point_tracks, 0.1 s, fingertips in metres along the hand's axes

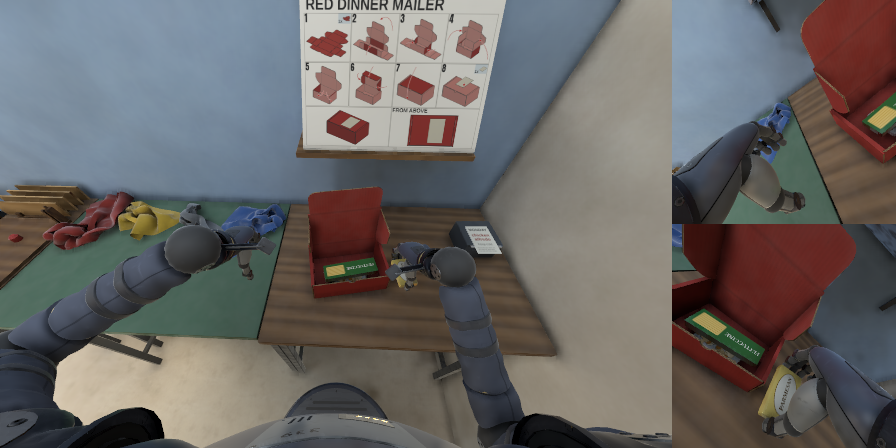R 183 132 622, 0 66 75, -14 -74 66, 75, tips 16 2 124, 21 92 125, 4 92 125, -13 92 121, -28 88 109. L -207 87 558, 0 66 75, 5 75 -66, 73, tips 15 -3 125, 21 -91 126, 4 -90 125, -12 -91 122, -28 -91 109. Base. Head 1 49. Camera 1545, 0 -66 -75
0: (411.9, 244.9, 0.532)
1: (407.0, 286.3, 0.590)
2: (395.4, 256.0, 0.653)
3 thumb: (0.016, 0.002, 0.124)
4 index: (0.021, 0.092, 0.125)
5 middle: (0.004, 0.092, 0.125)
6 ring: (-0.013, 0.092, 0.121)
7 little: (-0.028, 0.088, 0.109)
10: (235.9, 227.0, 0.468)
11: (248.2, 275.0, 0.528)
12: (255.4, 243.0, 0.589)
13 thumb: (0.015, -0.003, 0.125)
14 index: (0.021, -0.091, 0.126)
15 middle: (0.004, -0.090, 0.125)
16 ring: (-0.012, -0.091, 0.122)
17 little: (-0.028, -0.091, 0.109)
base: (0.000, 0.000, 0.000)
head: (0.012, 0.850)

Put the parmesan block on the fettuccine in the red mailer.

0: (388.6, 247.1, 0.527)
1: (384.9, 286.0, 0.590)
2: (376.7, 260.1, 0.643)
3 thumb: (0.016, 0.019, 0.124)
4 index: (0.021, 0.082, 0.126)
5 middle: (0.004, 0.087, 0.125)
6 ring: (-0.013, 0.089, 0.121)
7 little: (-0.027, 0.088, 0.109)
10: (235.8, 227.1, 0.468)
11: (248.2, 274.9, 0.528)
12: (255.3, 243.1, 0.589)
17 little: (-0.028, -0.092, 0.108)
head: (0.009, 0.850)
